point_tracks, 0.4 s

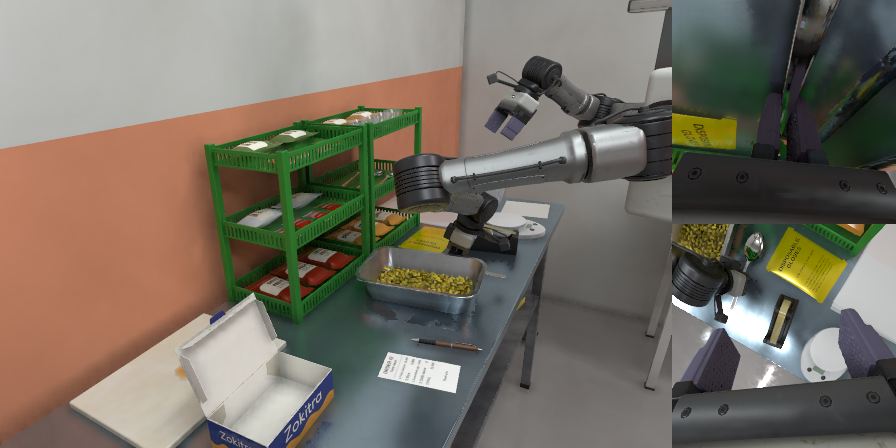R 447 -257 1223, -53 80 27, -10 -37 92, 94. L 316 98 1204, -22 85 49, -48 34 -81, 10. Camera 566, -5 -93 -36
0: (527.7, 89.8, 1.191)
1: (508.7, 132.4, 1.170)
2: (490.5, 125.1, 1.276)
10: (469.2, 221.6, 1.146)
11: (451.4, 261.8, 1.192)
12: (454.4, 257.2, 1.216)

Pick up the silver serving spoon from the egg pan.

0: (527.7, 89.8, 1.191)
1: (508.6, 132.4, 1.170)
2: (490.5, 125.1, 1.276)
10: (470.5, 203.9, 1.127)
11: (452.8, 244.7, 1.177)
12: (454.8, 241.8, 1.193)
